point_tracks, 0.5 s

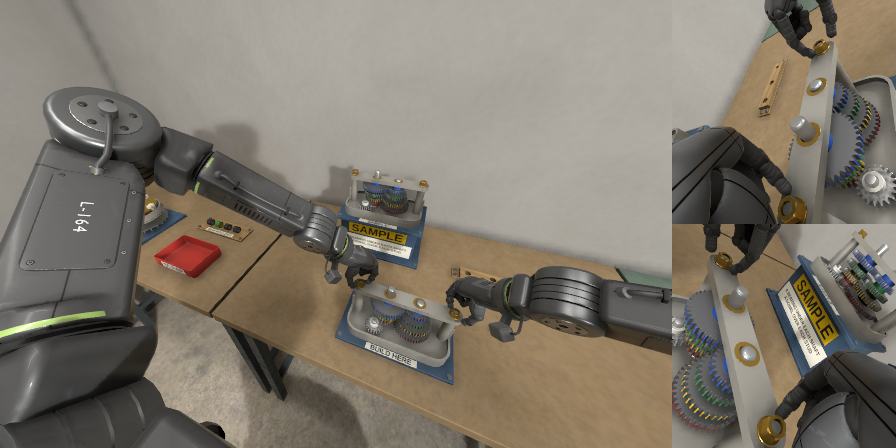R 254 184 466, 0 79 61, -33 -58 75, 15, tips 13 20 104, 13 58 105, 5 36 62, -8 34 55, -18 33 50. L 59 138 527, -1 79 61, -95 19 -26, 15, tips 13 -20 104, 13 -59 105, 5 -37 61, -8 -33 55, -18 -33 49. Base. Camera 576, 0 -79 -62
0: (479.9, 273.9, 0.393)
1: (463.5, 318.9, 0.454)
2: (451.2, 304.3, 0.479)
3: (0.013, 0.020, 0.104)
4: (0.013, 0.058, 0.105)
5: (0.005, 0.036, 0.062)
6: (-0.008, 0.034, 0.055)
7: (-0.018, 0.033, 0.050)
10: (364.4, 244.2, 0.454)
11: (352.9, 283.5, 0.523)
12: (366.7, 279.6, 0.532)
13: (0.013, -0.020, 0.104)
14: (0.013, -0.059, 0.105)
15: (0.005, -0.037, 0.061)
16: (-0.008, -0.033, 0.055)
17: (-0.018, -0.033, 0.049)
base: (0.000, 0.000, 0.000)

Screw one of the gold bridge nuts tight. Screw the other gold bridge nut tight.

0: (478.8, 273.6, 0.394)
1: (465.5, 313.8, 0.462)
2: (447.5, 308.2, 0.472)
3: (0.012, 0.020, 0.104)
7: (-0.018, 0.033, 0.049)
10: (363.6, 243.1, 0.455)
11: (357.8, 286.1, 0.516)
12: (362.0, 274.9, 0.542)
15: (0.005, -0.037, 0.062)
17: (-0.018, -0.033, 0.050)
